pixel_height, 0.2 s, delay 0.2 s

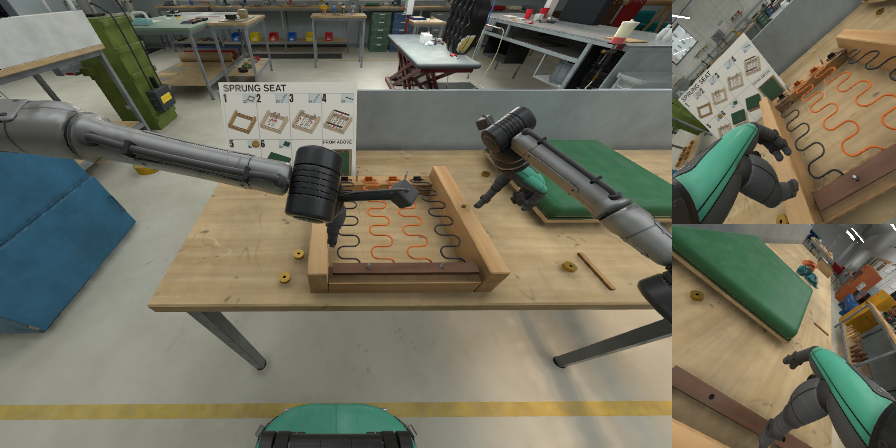R 419 379 423, -1 100 -1, 100 1 1, 96, tips 15 -11 123, 24 104 125, 6 104 125, -10 40 66, -21 39 59. L -6 334 293, 0 100 2, -1 2 -100, 34, tips 14 -22 125, 24 -71 125, 6 -71 125, -10 -40 66, -22 -39 59. Base. Head 0 38. Camera 467, 0 73 68, 100 0 0

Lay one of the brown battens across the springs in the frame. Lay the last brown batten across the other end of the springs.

R501203088t500500501i500500500m500500500r500500500l500500500 L294232100501499500501t500500500i500500500m500500500r500500500l501500500 B500500500
